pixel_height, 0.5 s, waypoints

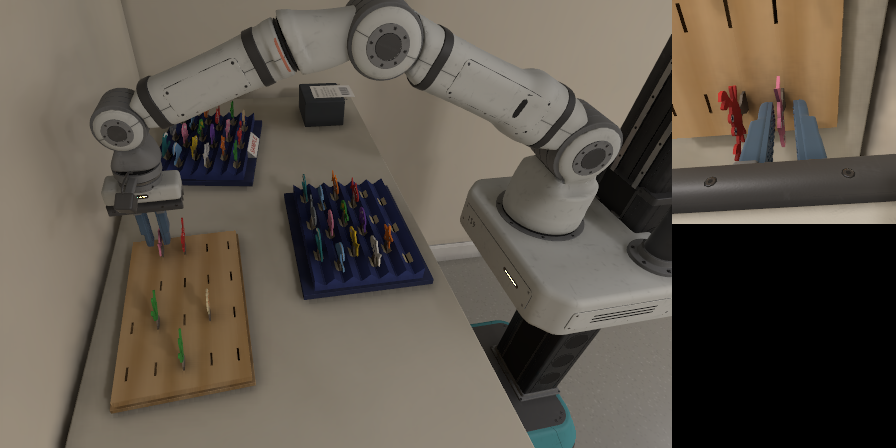R -279 527 553, 0 100 1, -97 1 -24, 16. Base. Camera 590, 4 65 76, 100 -6 0

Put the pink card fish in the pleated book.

R157236063500500500484 B500500500
